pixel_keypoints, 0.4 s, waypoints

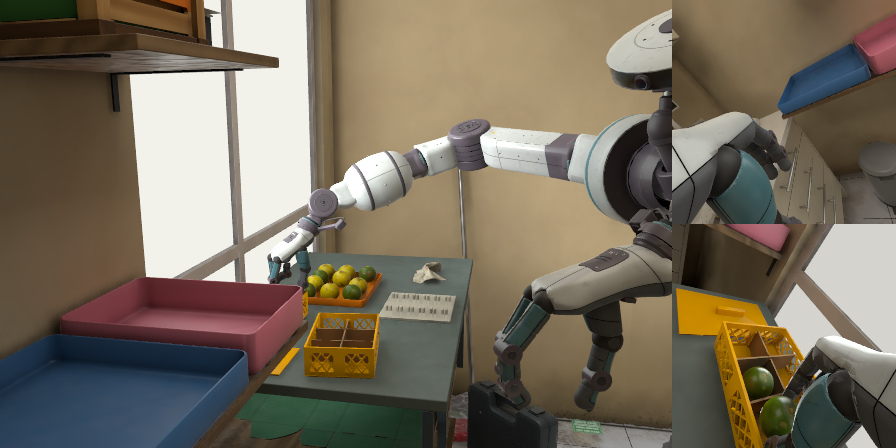R -127 180 1669, -1 98 17, -87 8 -50, 29, tips 22 24 153, 22 91 155, 9 56 78. L 226 172 659, -18 97 15, 97 15 21, 59, tips 21 -18 154, 34 -97 155, 9 -98 155. Base. Camera 574, -2 -98 -19

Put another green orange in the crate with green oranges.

R451535500461599502442602499t500499500i500501500m500499501 L741580500749748501677738501t500500500i500499500 B500500500
